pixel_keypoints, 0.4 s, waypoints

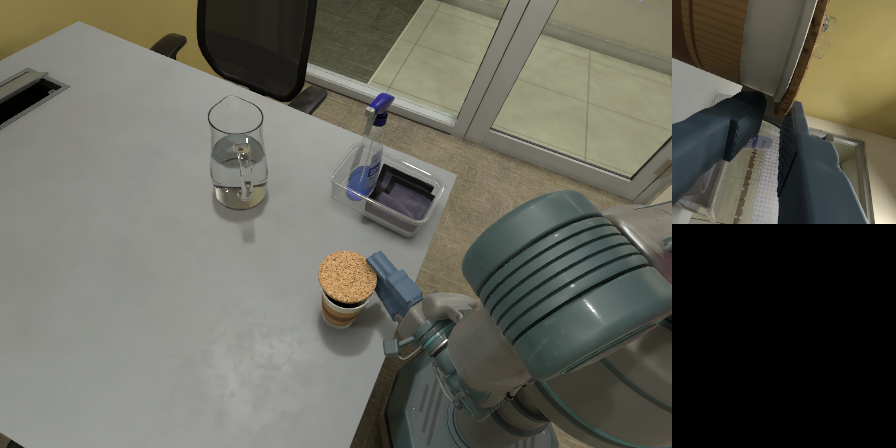R 70 66 733, -58 -69 44, 14 -61 -78, 16. Camera 726, 13 -61 -78

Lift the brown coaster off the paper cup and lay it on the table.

R578626509531555508535538508
